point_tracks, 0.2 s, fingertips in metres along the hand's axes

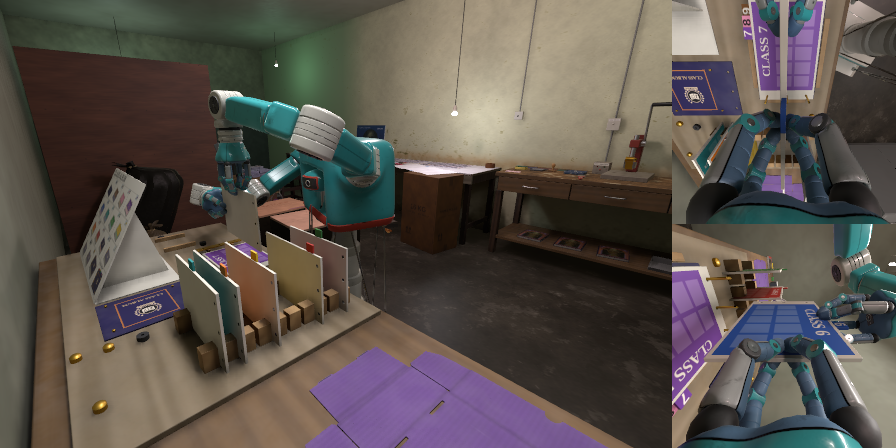R -323 -48 949, 65 24 -72, -56 -50 -66, 4, tips 0 -7 123, 7 0 123, 0 10 123, -10 0 123. L -266 -90 859, 1 95 30, 7 -31 95, 4, tips 0 8 122, 9 0 122, 0 -10 122, -8 0 123. Base. Camera 410, -1 -95 -30
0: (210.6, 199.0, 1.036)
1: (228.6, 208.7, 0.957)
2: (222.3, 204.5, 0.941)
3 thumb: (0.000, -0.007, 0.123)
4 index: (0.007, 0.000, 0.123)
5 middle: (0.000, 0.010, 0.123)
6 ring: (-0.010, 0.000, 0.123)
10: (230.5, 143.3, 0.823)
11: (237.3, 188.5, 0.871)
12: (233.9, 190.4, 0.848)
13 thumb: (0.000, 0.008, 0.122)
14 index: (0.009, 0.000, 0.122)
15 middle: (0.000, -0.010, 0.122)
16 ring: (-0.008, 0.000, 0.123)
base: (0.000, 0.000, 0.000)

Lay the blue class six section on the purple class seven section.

0: (210.6, 199.0, 1.036)
1: (228.1, 208.4, 0.956)
2: (222.8, 204.8, 0.943)
3 thumb: (0.000, 0.017, 0.104)
4 index: (-0.025, 0.000, 0.093)
5 middle: (0.000, -0.024, 0.094)
6 ring: (0.023, 0.000, 0.095)
10: (230.6, 143.0, 0.822)
11: (237.6, 188.2, 0.872)
12: (233.8, 190.3, 0.846)
13 thumb: (0.000, 0.010, 0.122)
14 index: (0.012, 0.000, 0.123)
15 middle: (0.000, -0.012, 0.122)
16 ring: (-0.010, 0.000, 0.123)
